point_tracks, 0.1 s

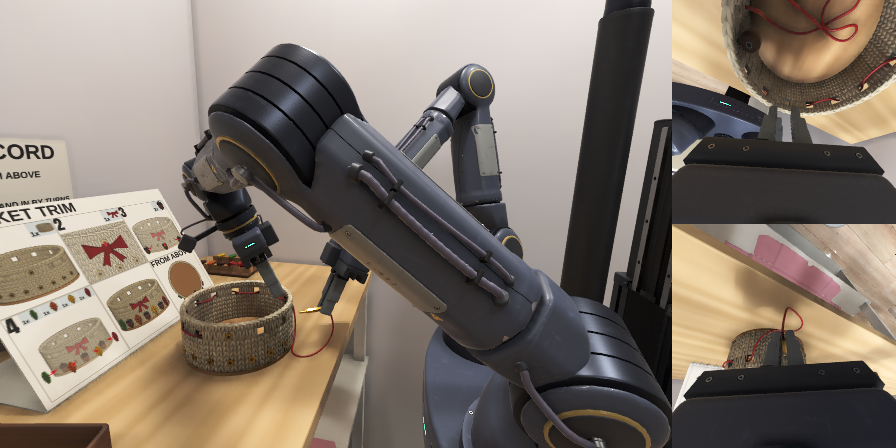R -19 154 627, -40 92 3, 36 19 -91, 7. L -109 114 602, 39 86 32, -33 -19 93, 19. Base. Camera 347, 1 -98 -20
0: (350.5, 246.8, 0.623)
1: (322.4, 302.4, 0.639)
2: (327.2, 308.3, 0.615)
10: (242.3, 229.1, 0.564)
11: (272.6, 282.4, 0.620)
12: (276.0, 290.3, 0.584)
base: (0.000, 0.000, 0.000)

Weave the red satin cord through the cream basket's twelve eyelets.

0: (352.5, 249.5, 0.611)
1: (324.3, 303.7, 0.637)
2: (325.3, 308.4, 0.617)
10: (239.8, 232.8, 0.580)
11: (271.6, 285.9, 0.629)
12: (271.3, 294.3, 0.591)
